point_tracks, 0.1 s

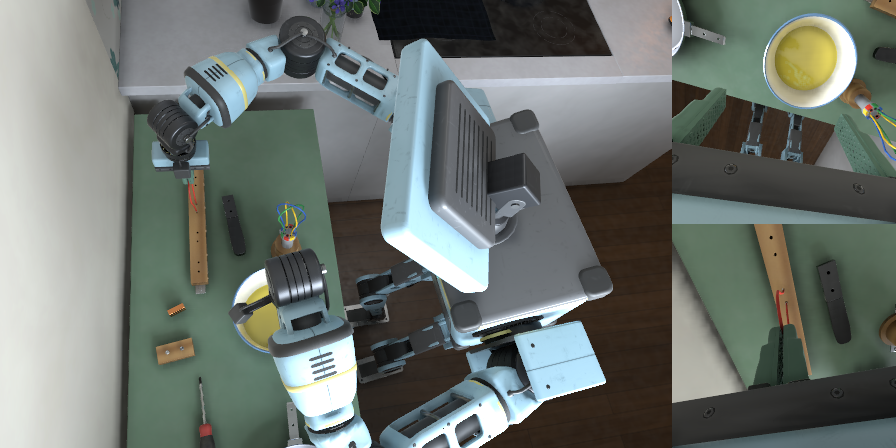R -339 -105 1081, -15 40 91, 98 -7 19, 2. L -88 157 850, -14 39 91, -22 -91 36, 110. Base. Camera 1987, 14 -40 -91
0: (179.1, 148.8, 0.972)
1: (182.0, 177.3, 1.079)
2: (192.0, 176.8, 1.083)
10: (289.7, 292.5, 0.741)
11: (279.5, 275.7, 0.874)
12: (292.9, 345.8, 0.827)
base: (0.000, 0.000, 0.000)

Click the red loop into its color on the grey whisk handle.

0: (178.3, 144.0, 0.955)
1: (181.8, 173.3, 1.062)
2: (191.0, 172.9, 1.065)
10: (289.7, 292.4, 0.741)
11: (279.5, 275.6, 0.874)
12: (292.9, 345.8, 0.827)
